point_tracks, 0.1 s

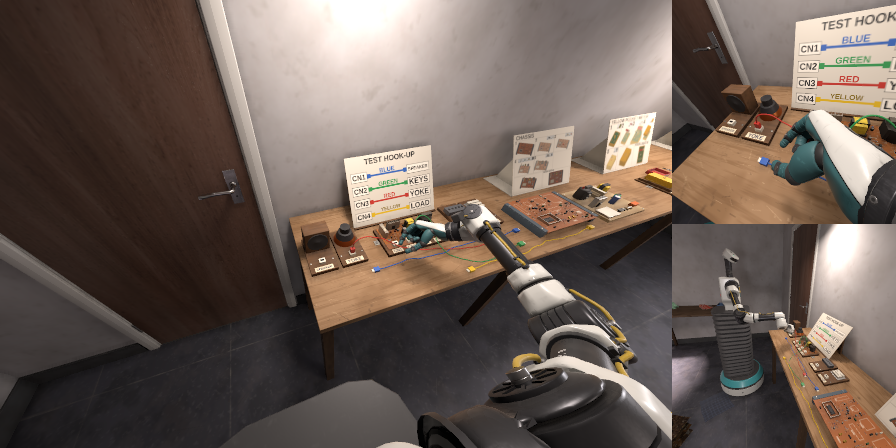R 233 73 752, -66 69 29, -37 -64 68, 12, tips 15 27 125, 15 66 125, 6 43 74, -10 40 66, -22 39 60. Base. Head -20 42. Camera 694, 0 -73 -68
0: (432.6, 220.0, 0.717)
1: (407.2, 248.2, 0.741)
2: (401.7, 241.5, 0.763)
3: (0.015, 0.027, 0.125)
4: (0.015, 0.066, 0.125)
5: (0.006, 0.043, 0.074)
6: (-0.010, 0.040, 0.066)
7: (-0.022, 0.039, 0.060)
base: (0.000, 0.000, 0.000)
head: (-0.348, 0.734)

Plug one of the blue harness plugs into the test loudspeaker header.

0: (423.5, 226.9, 0.738)
1: (398.7, 253.8, 0.763)
2: (393.8, 247.2, 0.785)
3: (0.015, 0.028, 0.125)
4: (0.015, 0.065, 0.125)
7: (-0.021, 0.039, 0.060)
